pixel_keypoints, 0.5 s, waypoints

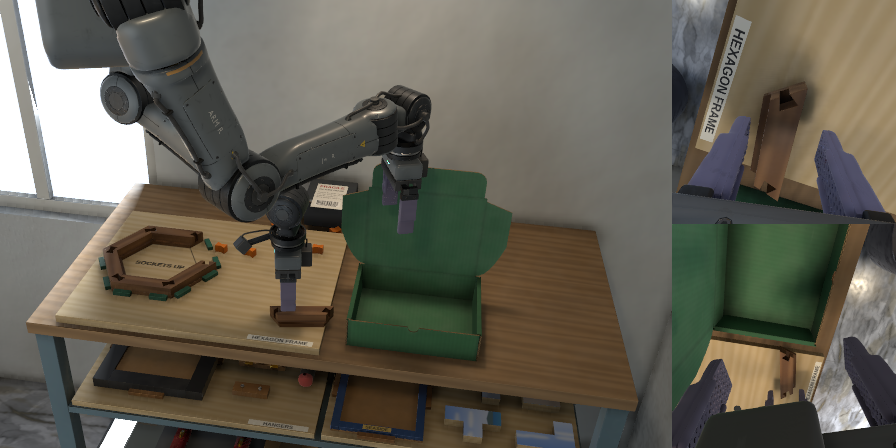R 115 -22 1439, -3 85 53, 21 52 -83, 94. L -95 141 1526, -3 85 53, -6 -53 84, 54. Base. Camera 1007, 3 -85 -53

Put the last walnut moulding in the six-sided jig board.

R565395500552459500569505500 L458535502458593502459627502
